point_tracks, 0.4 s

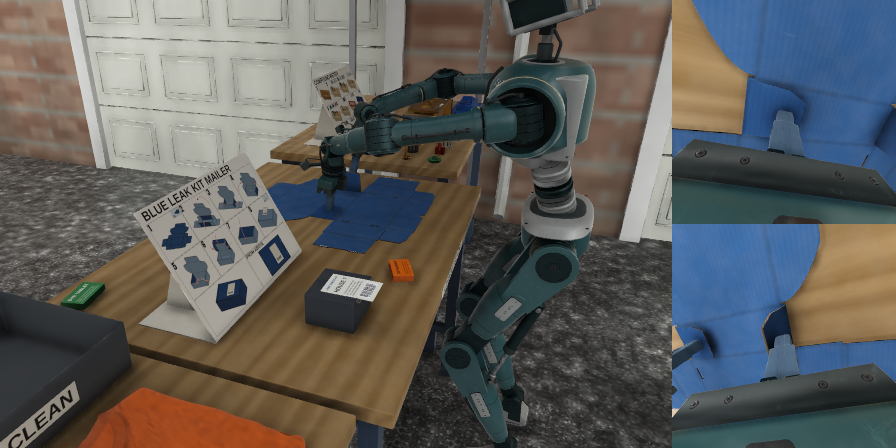R 58 -170 1804, -18 92 34, 36 -26 89, 0. L -19 -56 1660, -7 80 59, 40 -52 75, 0. Base. Camera 666, -1 -91 -42
0: (358.9, 138.1, 1.763)
1: (351.1, 173.3, 1.795)
2: (353.0, 172.2, 1.813)
10: (331.3, 171.9, 1.589)
11: (330.1, 203.4, 1.668)
12: (327.5, 206.6, 1.653)
base: (0.000, 0.000, 0.000)

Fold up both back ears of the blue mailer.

0: (354.4, 152.7, 1.750)
1: (346.6, 188.0, 1.780)
2: (348.6, 186.9, 1.798)
10: (331.8, 174.9, 1.593)
11: (330.9, 206.1, 1.672)
12: (328.2, 209.4, 1.657)
